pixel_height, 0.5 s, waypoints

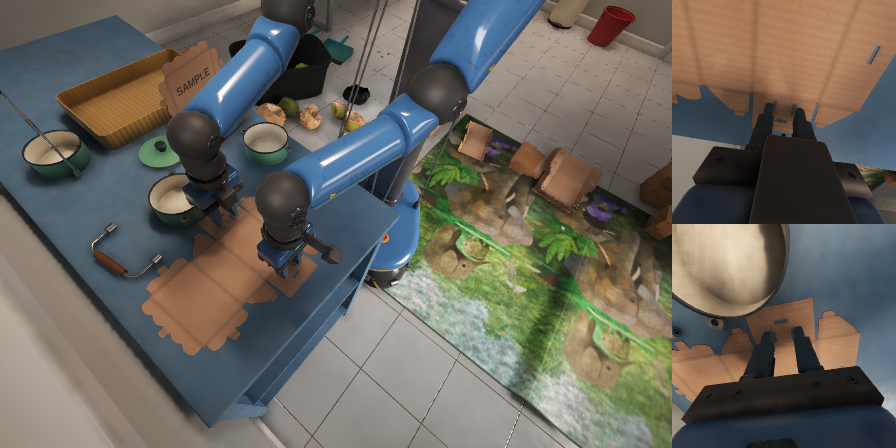R -184 569 361, 0 100 1, 60 -1 80, 30. L -39 570 253, 0 100 0, 60 0 80, 30. Base. Camera 593, 9 85 53, 99 -10 0

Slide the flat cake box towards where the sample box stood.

R227217011499499500500 L290265010500499501500 B500500500
